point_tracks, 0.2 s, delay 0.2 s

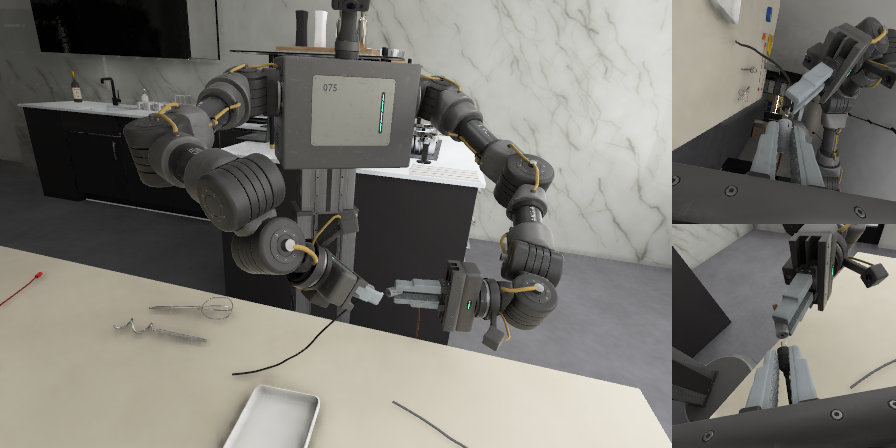R 55 112 617, 68 40 61, 51 34 -79, 12. L 110 115 642, -100 -7 5, 5 -93 -37, 14. Base. Camera 476, 5 -93 -37
0: (316.1, 267.9, 0.544)
1: (363.1, 287.5, 0.630)
2: (374.7, 297.3, 0.604)
10: (472.5, 296.7, 0.636)
11: (401.5, 282.2, 0.636)
12: (399.3, 299.4, 0.648)
base: (0.000, 0.000, 0.000)

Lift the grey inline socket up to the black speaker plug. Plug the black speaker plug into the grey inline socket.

0: (317.9, 268.1, 0.544)
1: (366.7, 289.4, 0.625)
2: (374.0, 295.5, 0.609)
10: (472.5, 296.7, 0.636)
11: (401.1, 285.7, 0.638)
12: (399.8, 296.0, 0.646)
